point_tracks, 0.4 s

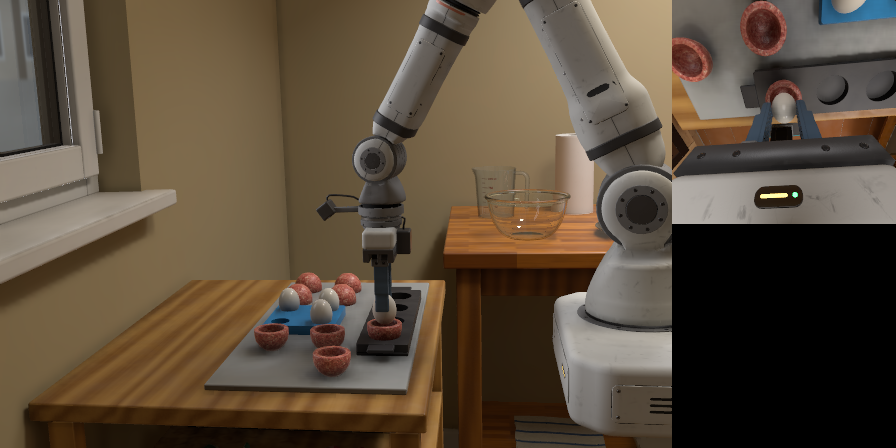R 74 120 1301, 4 98 18, 16 -18 97, 31. Base. Camera 440, -4 -98 -18
0: (380.5, 224.1, 1.279)
1: (380.8, 304.0, 1.276)
2: (384.3, 295.2, 1.325)
base: (0.000, 0.000, 0.000)

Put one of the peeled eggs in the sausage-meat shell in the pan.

0: (380.4, 238.0, 1.283)
1: (380.7, 317.6, 1.281)
2: (384.0, 308.6, 1.328)
